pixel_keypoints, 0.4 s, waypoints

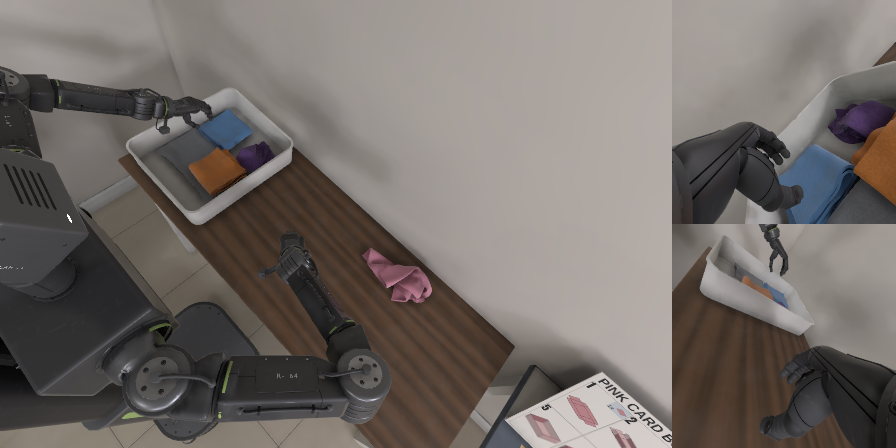R -140 81 976, -14 39 91, -13 -92 38, 52, tips 13 7 105, 18 72 106, 3 72 105, -10 73 102, -23 74 91. L -439 -339 1135, 16 26 95, -80 60 -3, 35, tips 12 -16 104, 18 -64 105, 4 -63 105, -11 -63 102, -23 -66 92. Base. Camera 1828, 13 -45 -89

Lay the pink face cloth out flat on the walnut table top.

R450519500451557502449525498t500500500i500500500m500500500r500500500l500500500 L348304454360350456377334460t500500500i500499500m500499500r500499500l500500500
